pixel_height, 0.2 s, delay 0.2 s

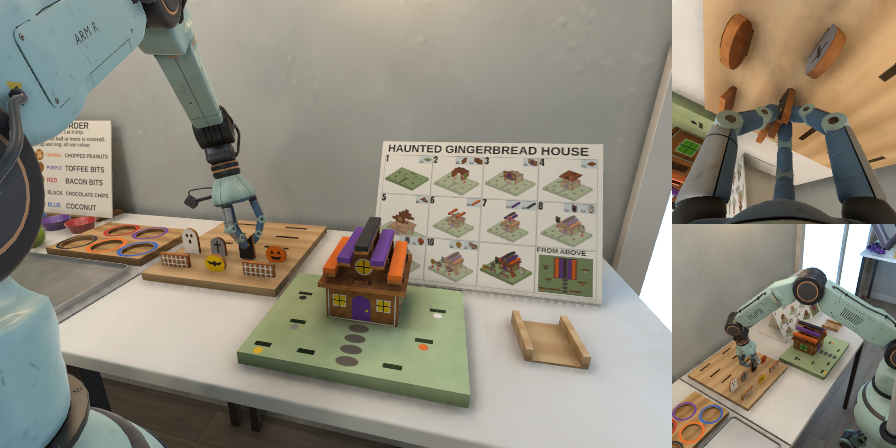R -209 314 759, 21 96 -16, 29 10 95, 8, tips 0 -14 146, 9 7 145, -9 7 144. Base. Camera 373, -1 34 94, 100 2 0

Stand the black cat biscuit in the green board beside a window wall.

R245227090500500500492t500506497i498495498m502496499
